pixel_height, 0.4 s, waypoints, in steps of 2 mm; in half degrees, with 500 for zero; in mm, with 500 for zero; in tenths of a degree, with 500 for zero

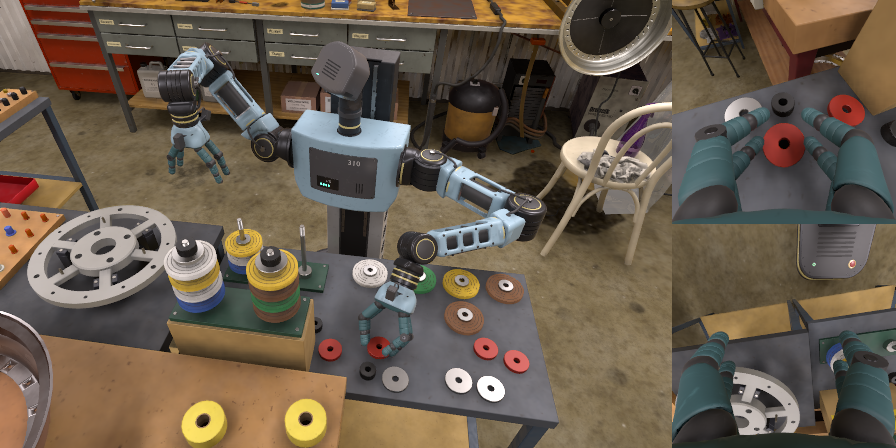R -342 625 897, 0 100 0, 96 0 -29, 112, tips 19 -66 131, 19 66 131, -19 66 131, -19 -66 131. L 93 793 504, -38 64 -67, -87 0 49, 32, tips 19 26 130, 19 -22 130, -19 -30 131, -19 31 131. Base. Camera 1610, 0 67 74, 100 -1 0

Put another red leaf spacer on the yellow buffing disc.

R198169492 L361308451500500500509t500503500i500494501m500502500r500497500 B500500500
